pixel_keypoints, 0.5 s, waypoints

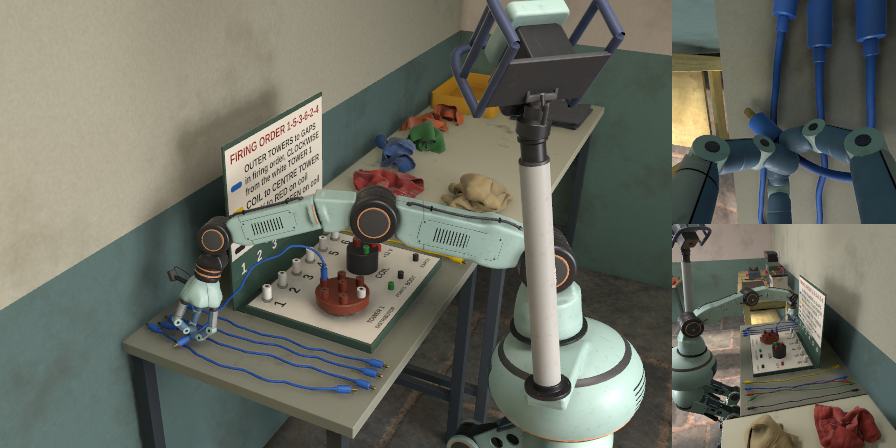R -330 255 1712, -28 92 29, 82 7 57, 0, tips 0 3 125, 10 -1 135, -9 0 136. Base. Camera 1048, 0 -89 -47

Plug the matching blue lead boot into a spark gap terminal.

R368595500348665498363665502t500478508i506509497m492508496 B500500500
